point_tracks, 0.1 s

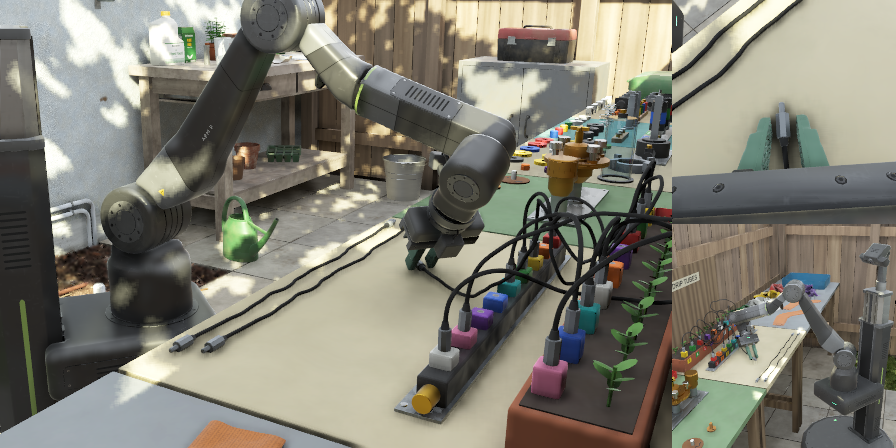R 135 57 1187, -22 56 80, 94 -8 32, 24. Base. Camera 405, 1 -96 -28
0: (446.4, 215.8, 1.091)
1: (407.8, 260.4, 1.180)
2: (433.0, 257.7, 1.194)
base: (0.000, 0.000, 0.000)

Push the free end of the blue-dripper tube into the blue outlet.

0: (446.4, 215.8, 1.091)
1: (414.8, 259.7, 1.184)
2: (426.3, 258.4, 1.190)
